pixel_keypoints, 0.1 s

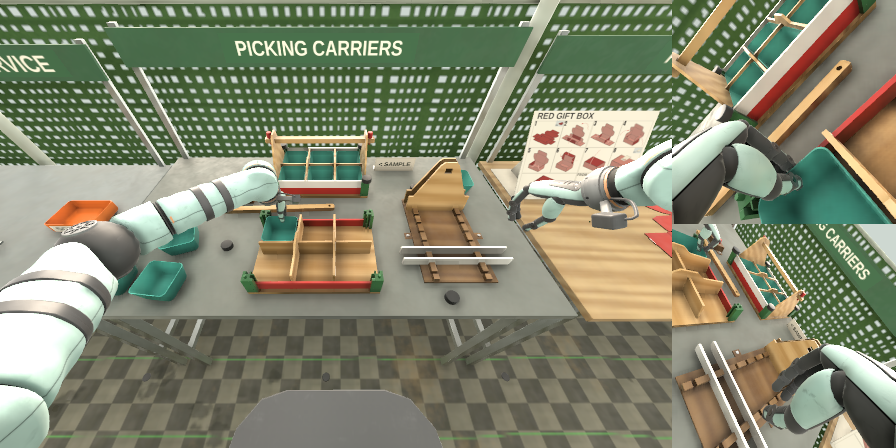R 362 -6 452, 0 66 75, -34 -71 62, 15, tips 12 25 104, 18 53 105, 3 53 105. L -164 -20 708, 1 78 62, 6 62 -78, 0, tips 13 -32 105, 18 -43 106, 3 -45 105. Base. Head 0 42. Camera 578, 0 -66 -75

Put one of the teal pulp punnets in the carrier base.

R729417499690501504676486496t500500500i500500500m500501500 L439439504446493504446487504t501493498i500504499m500502499 B500500500
